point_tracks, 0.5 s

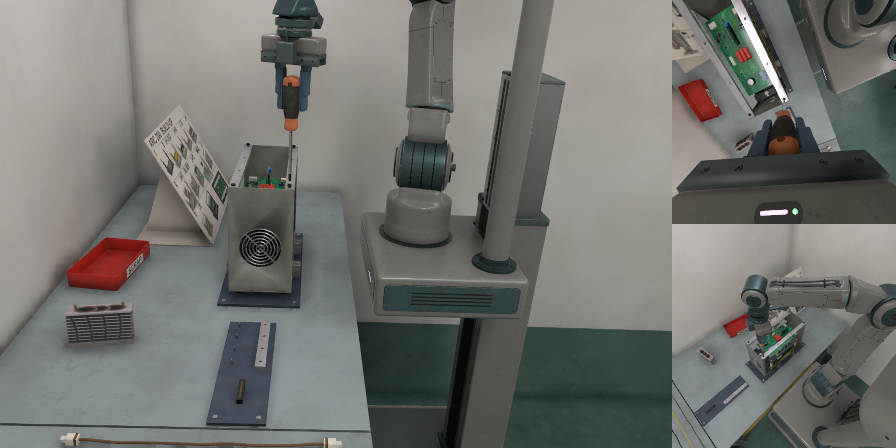R -82 -226 1140, -5 92 38, 95 17 -27, 32. Base. Camera 639, 6 -92 -38
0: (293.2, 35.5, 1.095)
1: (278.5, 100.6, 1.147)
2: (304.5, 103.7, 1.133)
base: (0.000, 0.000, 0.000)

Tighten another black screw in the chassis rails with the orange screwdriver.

0: (292.4, 35.2, 1.094)
1: (280.4, 102.6, 1.128)
2: (300.3, 101.3, 1.151)
